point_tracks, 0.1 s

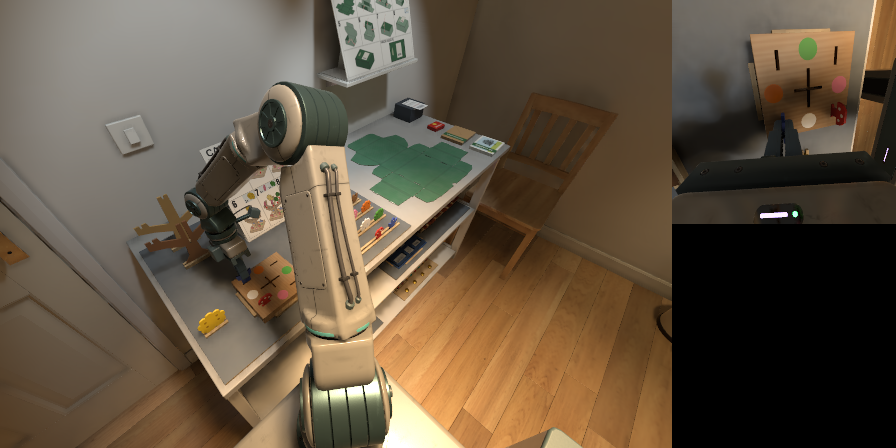R -243 130 755, 17 82 55, 68 30 -67, 3. Base. Camera 685, 0 -71 -70
0: (224.4, 236.2, 0.689)
1: (240.0, 270.6, 0.763)
2: (244.2, 274.3, 0.747)
base: (0.000, 0.000, 0.000)

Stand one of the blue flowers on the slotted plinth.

0: (224.3, 236.2, 0.689)
1: (240.1, 270.7, 0.762)
2: (243.7, 274.0, 0.749)
